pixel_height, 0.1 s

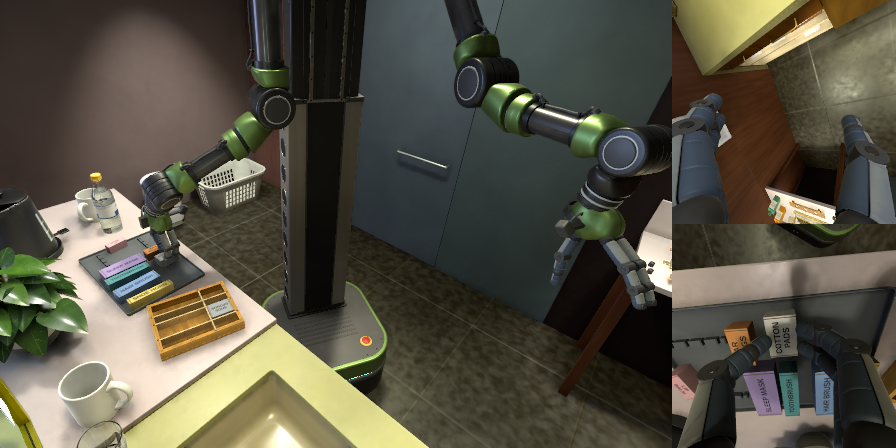R -458 669 849, 0 100 0, 76 0 -65, 26, tips 0 -22 146, 12 21 147, -12 21 147. L 470 406 468, 17 88 -45, -31 48 82, 126, tips 0 75 145, 12 -74 147, -12 -74 147. Base. Camera 711, 3 54 84, 100 -6 0

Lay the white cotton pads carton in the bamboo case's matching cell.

R165250041500500500498t500502500i500497500m500498500 L594286305500500500500 B500500500
